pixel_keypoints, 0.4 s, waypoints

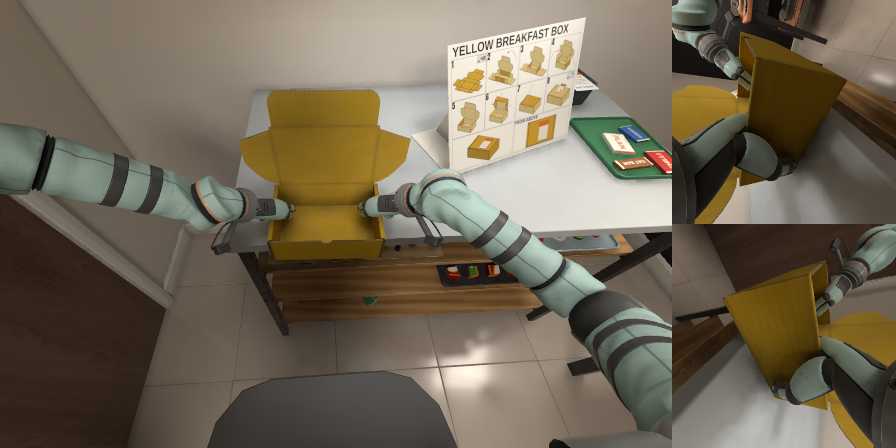R 90 -26 662, 3 8 100, -100 -5 3, 5, tips 11 33 103, 18 50 104, 4 51 105. L -132 -20 657, -9 7 99, -99 12 -10, 5, tips 10 -33 103, 17 -50 104, 4 -51 105. Base. Camera 1403, 1 -58 -81

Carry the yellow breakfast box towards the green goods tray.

R547454459543468467535467466t503510496i499494498m500495498 L431461450435475460443473459t505486495i500503499m500508497 B500500500
